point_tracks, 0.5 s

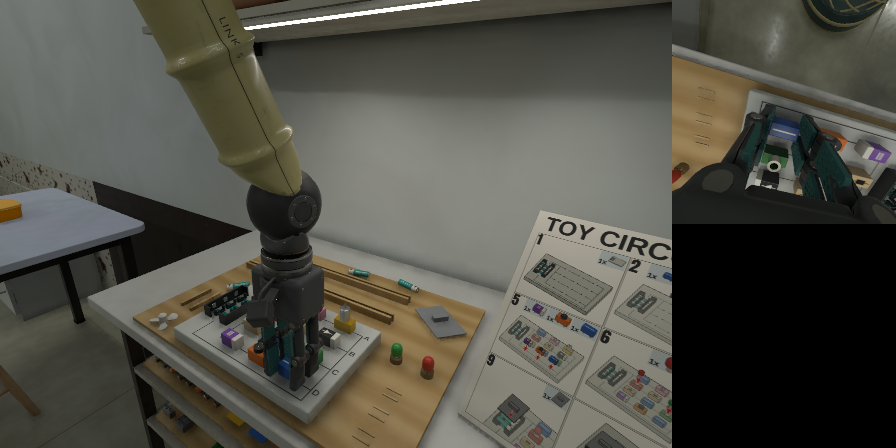R -62 193 488, -1 94 34, -82 -20 53, 33. Camera 1213, 1 -94 -35
0: (287.3, 285.3, 0.447)
1: (305.2, 368.8, 0.474)
2: (276.6, 353.2, 0.502)

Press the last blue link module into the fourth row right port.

0: (287.6, 293.4, 0.451)
1: (302.9, 374.3, 0.480)
2: (279.3, 361.1, 0.504)
